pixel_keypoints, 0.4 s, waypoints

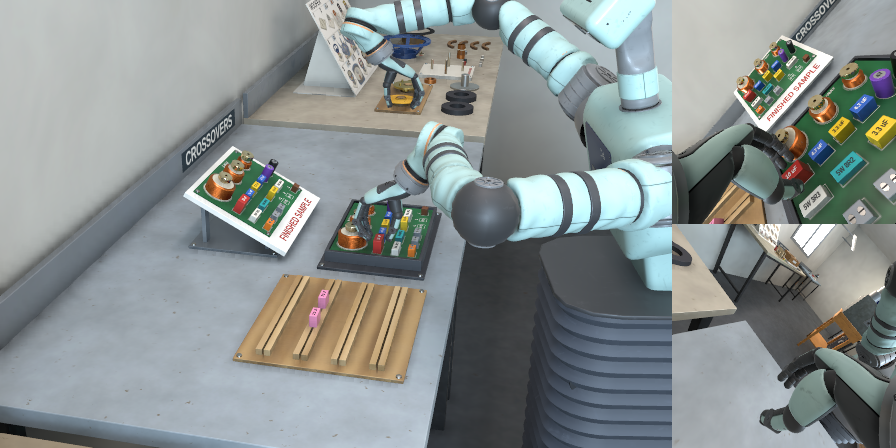R 150 -277 1937, -1 91 41, 100 2 -4, 39, tips 12 13 105, 18 65 105, 3 65 105. L 76 18 1504, -2 91 41, 98 11 -19, 23, tips 12 -21 105, 19 -56 105, 5 -56 105. Base. Camera 1538, 1 -91 -41

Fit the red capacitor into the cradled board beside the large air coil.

R566241500t500500500i500500500m500501500 L549393453566496453525490456t501513500i501485500m501485500 B500500500
